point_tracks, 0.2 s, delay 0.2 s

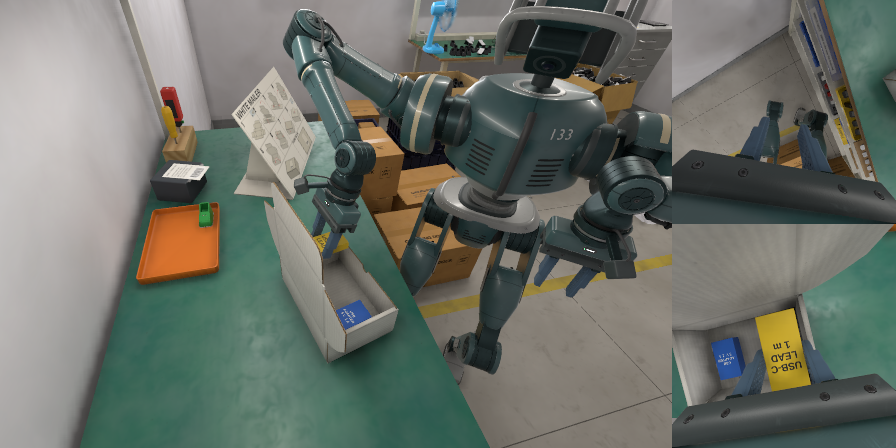R -32 44 720, -33 80 50, -46 -60 66, 49. L 385 104 577, -2 74 67, -90 -31 32, 40. Base. Camera 632, 3 -75 -66
0: (338.5, 196.9, 0.660)
1: (327.1, 253.5, 0.698)
2: (313.7, 233.4, 0.743)
10: (592.1, 232.7, 0.497)
11: (536.0, 276.2, 0.587)
12: (574.1, 289.0, 0.568)
base: (0.000, 0.000, 0.000)

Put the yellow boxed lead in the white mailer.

0: (339.2, 201.2, 0.658)
1: (327.7, 257.5, 0.696)
2: (314.8, 238.0, 0.740)
10: (592.1, 232.7, 0.497)
11: (536.0, 276.1, 0.587)
12: (574.1, 288.9, 0.568)
